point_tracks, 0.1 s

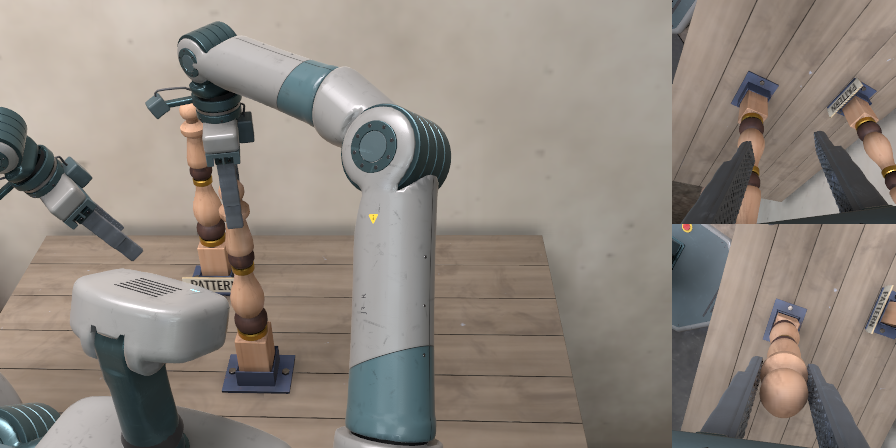R -156 -22 1273, 6 81 58, -11 -57 81, 46. L -329 24 1275, 46 52 72, -57 -46 68, 64. Base. Camera 1075, -5 -81 -58
0: (222.9, 140.9, 1.204)
1: (233.6, 221.1, 1.247)
2: (233.1, 197.2, 1.300)
10: (67.6, 196.2, 1.188)
11: (111.0, 225.8, 1.304)
12: (132.4, 251.4, 1.246)
base: (0.000, 0.000, 0.000)

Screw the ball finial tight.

0: (223.0, 140.7, 1.205)
1: (232.7, 219.8, 1.250)
2: (234.2, 198.2, 1.298)
10: (67.5, 196.3, 1.188)
11: (110.9, 225.8, 1.304)
12: (132.2, 251.5, 1.246)
